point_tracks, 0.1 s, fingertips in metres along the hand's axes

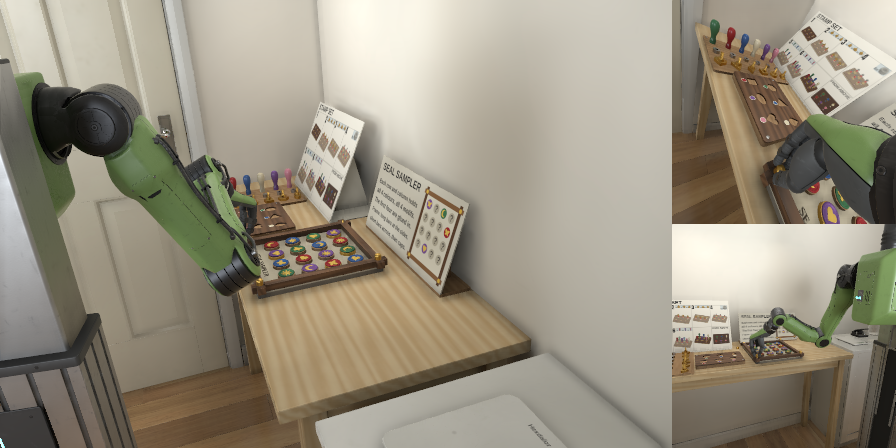R -244 25 1304, 7 92 39, 55 -36 76, 7, tips 15 33 125, 24 55 126, 6 55 125, -11 43 56. Base. Camera 561, -7 -92 -39
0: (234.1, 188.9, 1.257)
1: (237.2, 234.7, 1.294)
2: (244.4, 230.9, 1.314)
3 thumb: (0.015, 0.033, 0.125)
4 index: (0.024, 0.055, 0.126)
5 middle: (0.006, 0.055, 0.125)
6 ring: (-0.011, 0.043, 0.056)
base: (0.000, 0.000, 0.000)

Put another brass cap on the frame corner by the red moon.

0: (234.0, 190.5, 1.259)
1: (238.1, 235.7, 1.298)
2: (243.4, 232.8, 1.313)
3 thumb: (0.014, 0.049, 0.120)
4 index: (0.023, 0.048, 0.123)
5 middle: (0.005, 0.045, 0.120)
